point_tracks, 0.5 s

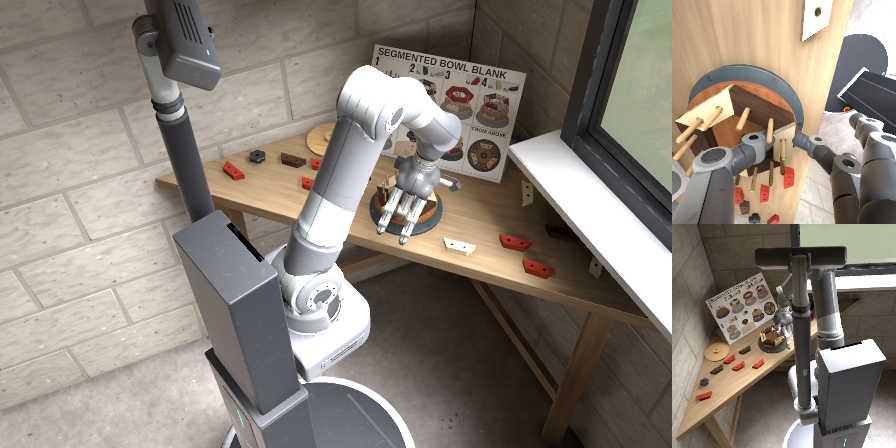R 178 -41 1742, -18 61 77, -40 67 -63, 21, tips 0 -24 175, 30 94 177, 0 21 177, -30 94 176. Base. Camera 1355, -6 -66 -75
0: (417.5, 175.8, 1.650)
1: (407.1, 201.8, 1.755)
2: (401.8, 212.2, 1.729)
3: (0.000, -0.024, 0.175)
4: (0.030, 0.094, 0.177)
5: (0.000, 0.021, 0.177)
6: (-0.030, 0.094, 0.176)
base: (0.000, 0.000, 0.000)

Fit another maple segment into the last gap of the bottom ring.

0: (417.0, 177.9, 1.655)
1: (405.7, 205.6, 1.755)
2: (402.3, 212.2, 1.739)
3: (0.000, -0.013, 0.172)
5: (0.000, 0.003, 0.172)
